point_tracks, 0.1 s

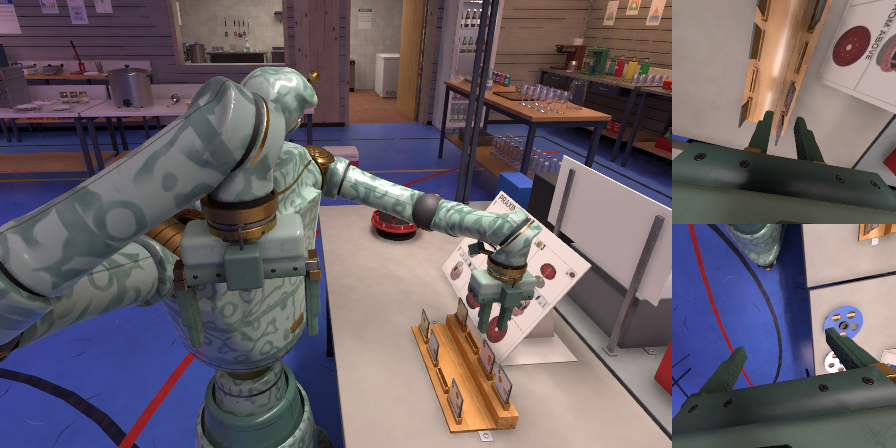R -86 110 446, 1 90 43, 99 -7 12, 110. L 313 203 838, -2 90 44, 99 -4 14, 30. Base. Camera 715, 0 -90 -44
0: (242.3, 225.1, 0.394)
1: (191.6, 332.4, 0.438)
2: (314.9, 320.1, 0.454)
10: (503.2, 273.5, 0.785)
11: (502.9, 323.2, 0.841)
12: (479.5, 325.1, 0.834)
base: (0.000, 0.000, 0.000)

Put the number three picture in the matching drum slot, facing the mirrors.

0: (241.9, 225.2, 0.394)
1: (191.4, 332.4, 0.438)
2: (314.7, 320.0, 0.454)
10: (517.9, 293.7, 0.746)
11: (518.0, 345.1, 0.800)
12: (492.8, 346.5, 0.795)
